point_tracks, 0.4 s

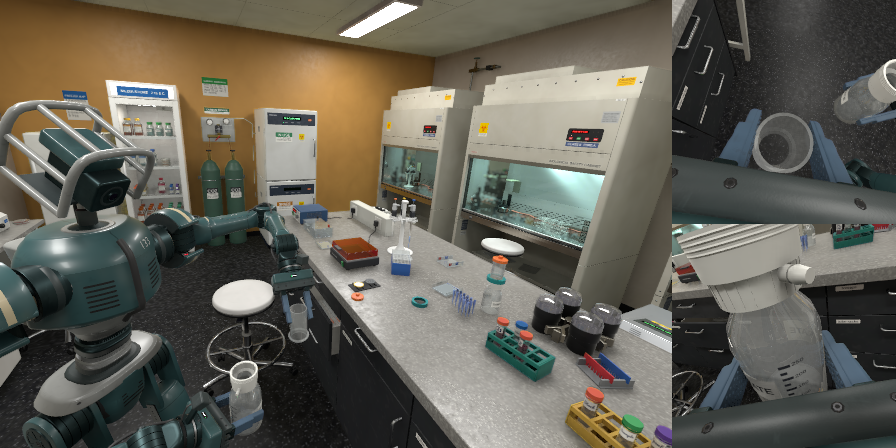R -201 416 709, 67 4 74, 71 25 -65, 68. L -97 248 824, 24 90 -37, -93 10 -36, 47. Base. Camera 1616, 4 -95 -30
0: (195.0, 427.5, 0.620)
1: (237.7, 392.2, 0.738)
2: (258.1, 416.6, 0.680)
10: (290.4, 272.7, 0.869)
11: (286.3, 318.2, 0.812)
12: (310.5, 313.1, 0.836)
base: (0.000, 0.000, 0.000)

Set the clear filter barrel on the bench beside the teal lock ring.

0: (195.1, 427.3, 0.620)
1: (238.8, 393.2, 0.735)
2: (256.9, 414.8, 0.683)
10: (290.5, 272.7, 0.869)
11: (287.6, 318.0, 0.814)
12: (309.6, 313.3, 0.836)
base: (0.103, -0.002, 0.220)
